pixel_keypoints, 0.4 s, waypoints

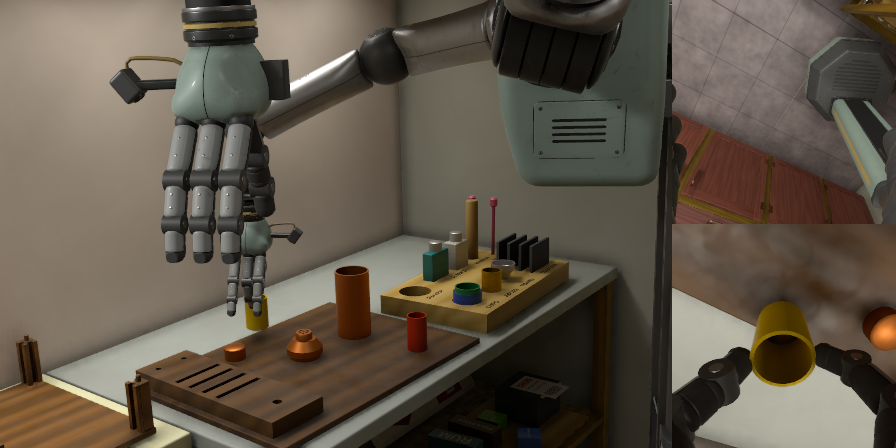R -150 133 1612, 4 98 21, -14 22 -97, 36, tips 0 -29 144, 23 81 144, 0 26 146, -23 85 142. L -85 -4 736, 5 97 24, 24 -25 94, 126, tips 0 76 145, 23 -74 147, 0 -74 147, -23 -74 147. Base. Camera 599, -5 -97 -24

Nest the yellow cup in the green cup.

R440463536445550531441559540t500510497i500496501m500485495r500495502 L389278501428462501368524501 B500500500
